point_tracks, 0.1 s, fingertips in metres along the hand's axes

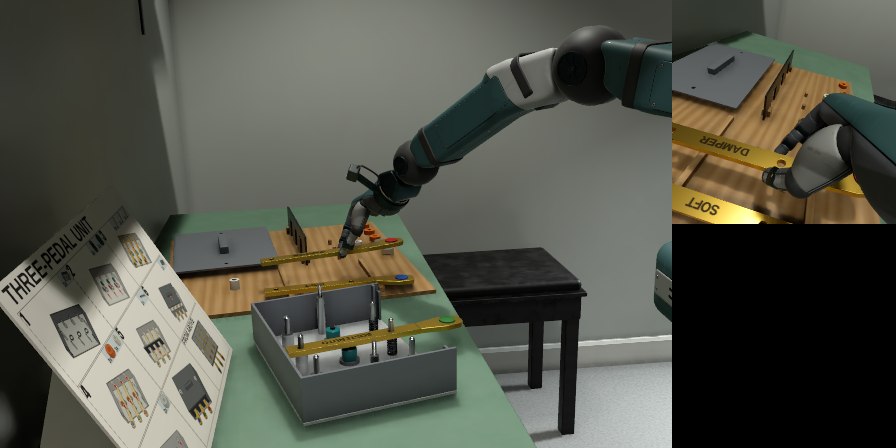R 13 43 1373, -46 87 19, -9 -26 96, 8, tips 15 30 124, 15 61 125, 7 45 63. Base. Camera 1261, -4 -96 -27
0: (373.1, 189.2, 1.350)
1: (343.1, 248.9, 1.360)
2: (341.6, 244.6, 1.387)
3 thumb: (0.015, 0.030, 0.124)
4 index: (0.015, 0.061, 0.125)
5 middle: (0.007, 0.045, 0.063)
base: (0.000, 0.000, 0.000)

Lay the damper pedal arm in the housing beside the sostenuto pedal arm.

0: (373.1, 188.8, 1.350)
1: (342.9, 247.9, 1.363)
2: (341.8, 244.8, 1.382)
3 thumb: (0.017, 0.049, 0.118)
4 index: (0.018, 0.043, 0.118)
base: (-0.001, 0.000, 0.004)
